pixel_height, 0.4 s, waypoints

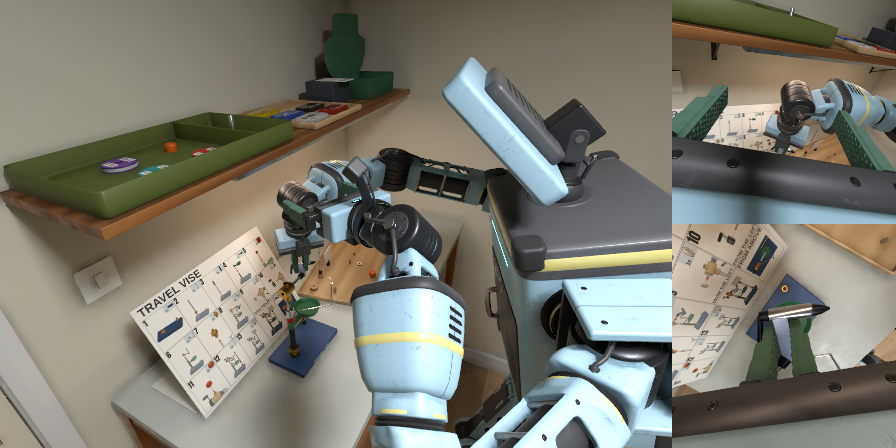R -111 540 767, -6 98 17, 94 0 35, 14. L -37 255 566, -57 7 82, 82 -1 58, 110. Base. Camera 782, -2 48 88, 100 4 0

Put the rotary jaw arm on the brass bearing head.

R293272242500500500487 L319197526
